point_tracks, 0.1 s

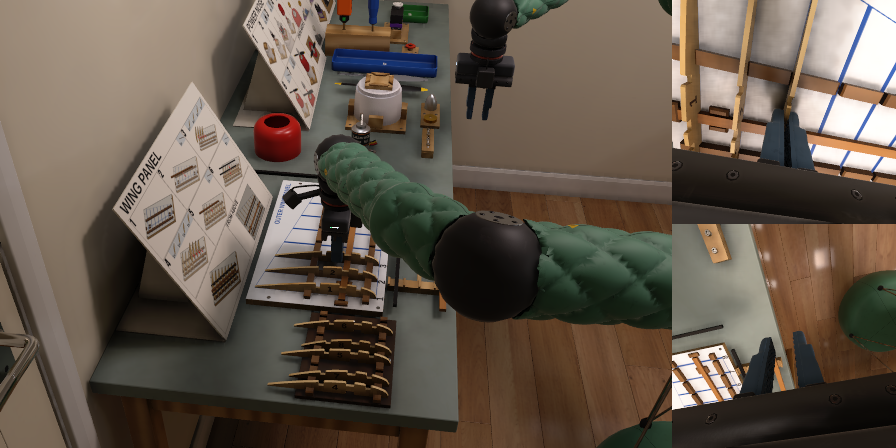R 294 -232 1471, -2 80 61, 99 9 -8, 21. L 2 56 1331, -2 79 61, 12 -61 79, 3. Camera 878, 2 -79 -61
0: (485.2, 57.7, 1.398)
1: (466.5, 111.0, 1.472)
2: (486.3, 112.5, 1.469)
10: (337.6, 201.1, 1.257)
11: (337.0, 248.9, 1.340)
12: (335.6, 256.6, 1.322)

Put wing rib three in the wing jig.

0: (485.2, 57.6, 1.398)
1: (466.5, 110.9, 1.473)
2: (486.3, 112.4, 1.469)
10: (337.7, 201.8, 1.258)
11: (337.4, 247.6, 1.345)
12: (335.3, 259.1, 1.318)
